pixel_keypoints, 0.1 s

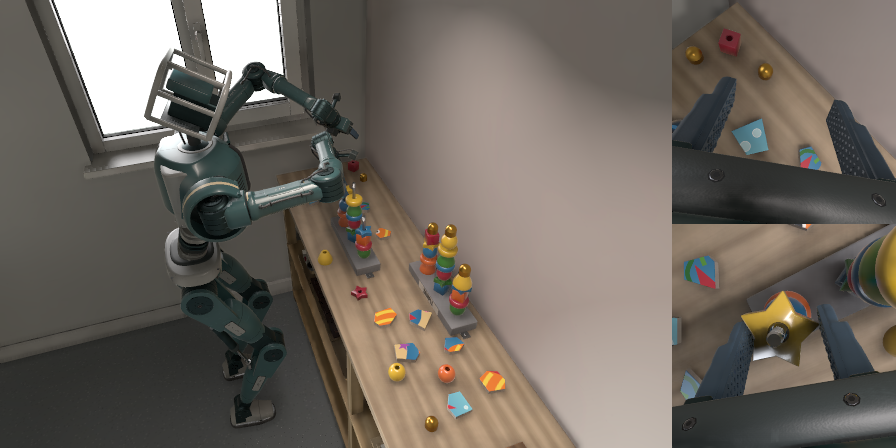R 32 -124 1701, 37 71 60, 7 63 -78, 51. L 43 -348 1809, 44 21 87, 79 36 -49, 72. Base. Camera 1166, -3 -78 -63

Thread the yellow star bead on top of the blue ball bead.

R495417509507448506509462511 L496344500
